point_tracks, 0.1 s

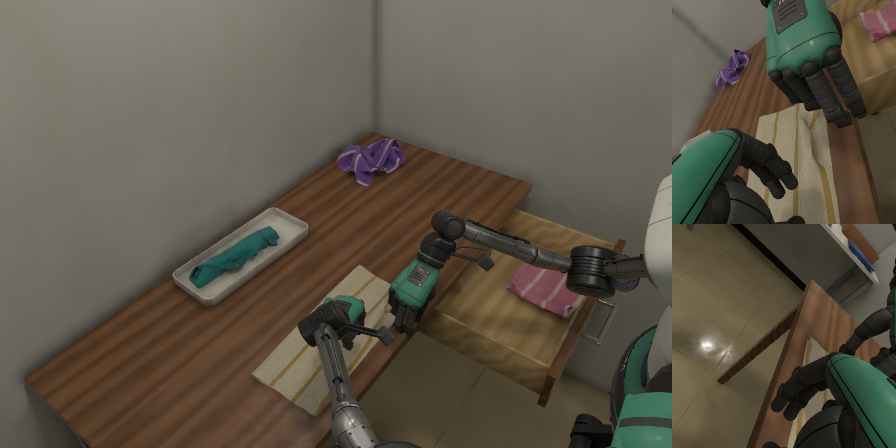R 159 207 1103, -5 78 62, -64 45 -62, 26, tips 15 26 124, 23 67 125, 6 67 125, -10 40 66, -22 39 59. L 32 226 1059, 5 69 72, -28 70 -66, 22, tips 15 -28 124, 24 -65 125, 6 -65 125, -10 -41 66, -21 -39 59. Base. Camera 1708, -4 -78 -62
0: (419.6, 281.2, 1.029)
1: (417.0, 315.9, 1.118)
2: (404.9, 328.4, 1.089)
3: (0.015, 0.026, 0.124)
4: (0.023, 0.067, 0.125)
5: (0.006, 0.067, 0.125)
6: (-0.010, 0.040, 0.066)
7: (-0.022, 0.039, 0.059)
10: (349.0, 300.3, 0.973)
11: (348.4, 344.4, 1.045)
12: (353.8, 326.8, 1.073)
13: (0.015, -0.028, 0.124)
14: (0.024, -0.065, 0.125)
15: (0.006, -0.065, 0.125)
16: (-0.010, -0.041, 0.066)
17: (-0.021, -0.039, 0.059)
base: (0.000, 0.000, 0.000)

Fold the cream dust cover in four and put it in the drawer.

0: (416.0, 291.5, 1.008)
1: (415.9, 325.5, 1.098)
2: (404.3, 339.3, 1.069)
5: (0.007, 0.067, 0.125)
7: (-0.021, 0.039, 0.060)
10: (351.7, 289.5, 1.005)
11: (349.2, 335.1, 1.072)
12: (357.0, 319.3, 1.100)
